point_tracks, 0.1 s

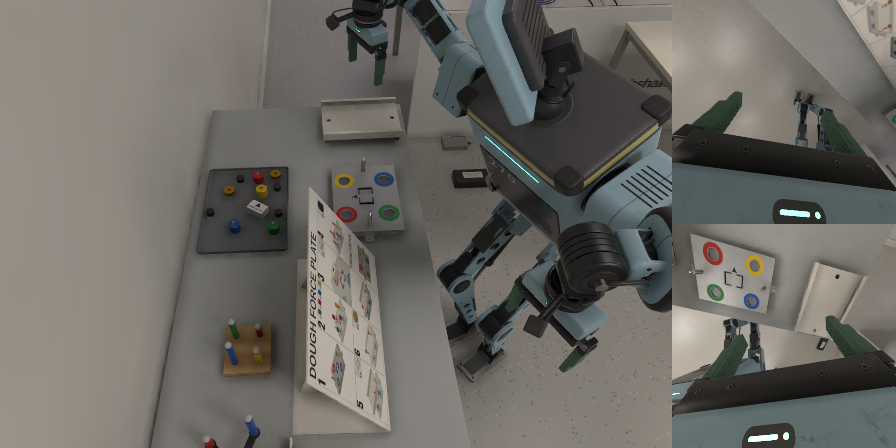R 72 -388 1216, 0 63 77, -49 -67 55, 110. L 325 175 783, 1 63 77, -49 -67 55, 110. Base. Camera 1006, -1 -63 -77
0: (366.3, 21.0, 1.124)
1: (378.3, 80.3, 1.181)
2: (350.8, 54.4, 1.252)
10: (565.1, 293.0, 0.690)
11: (510.3, 301.3, 0.819)
12: (569.1, 366.0, 0.747)
base: (0.000, 0.000, 0.000)

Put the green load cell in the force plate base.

0: (366.6, 20.9, 1.124)
1: (378.5, 80.2, 1.180)
2: (351.0, 54.4, 1.252)
10: (565.7, 293.0, 0.690)
11: (510.7, 301.3, 0.819)
12: (569.6, 366.0, 0.747)
base: (0.004, -0.034, 0.039)
